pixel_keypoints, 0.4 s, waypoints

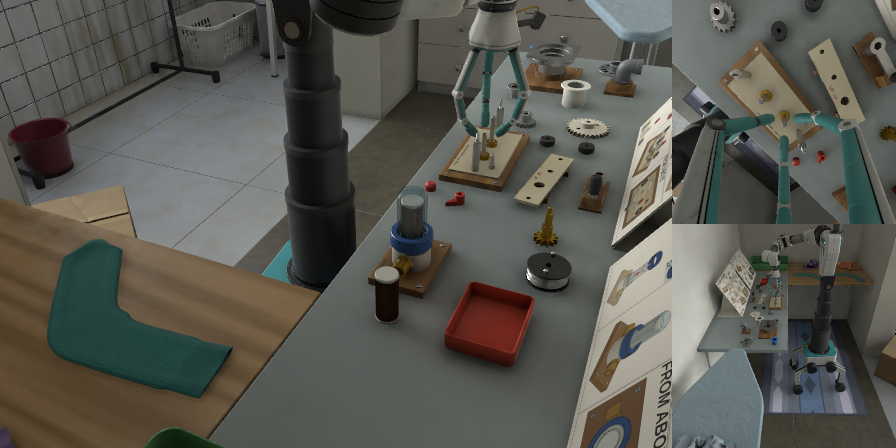R 259 -167 1082, 5 83 56, -12 56 -82, 33, tips 0 -23 199, 20 11 199, -20 12 199. Base. Camera 1377, -5 -83 -56

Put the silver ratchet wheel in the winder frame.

R669206511660298512663318509t500499500i501500500m499500500
